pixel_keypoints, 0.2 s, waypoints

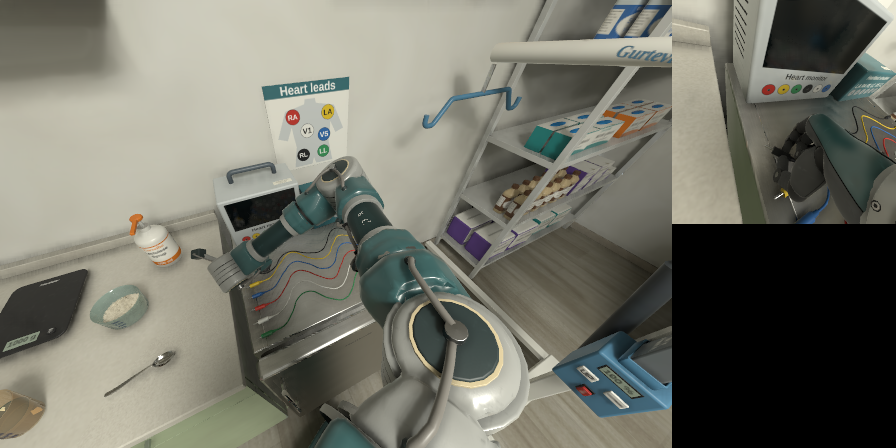R -268 155 719, -24 63 73, 31 -67 68, 0, tips 18 36 106, 19 56 108, 6 44 65, -10 40 58, -21 40 53. Base. Head -53 44. Camera 1476, 0 -71 -70

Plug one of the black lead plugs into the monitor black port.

R419527484416562486420556486t502518489i504482488m500500498r500501499l500501499 B500500500
